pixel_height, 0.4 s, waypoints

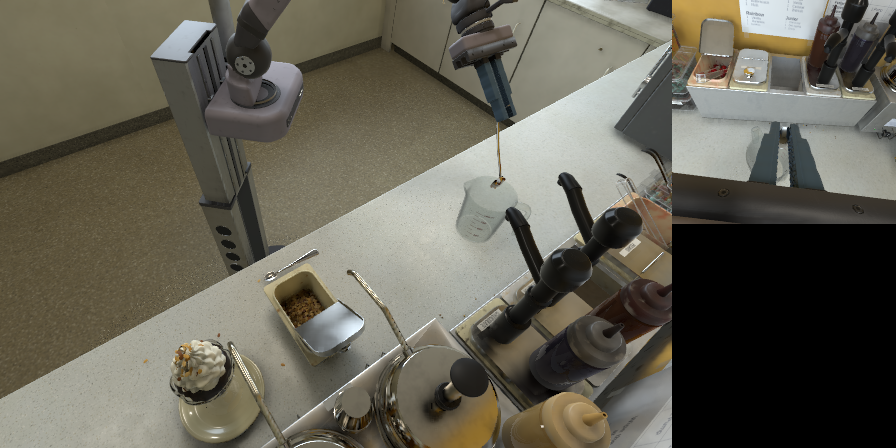R 362 458 646, 38 62 -68, -87 -1 -49, 12. Camera 806, 2 79 61, 100 -3 0

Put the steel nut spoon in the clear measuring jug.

R505117335501497499488
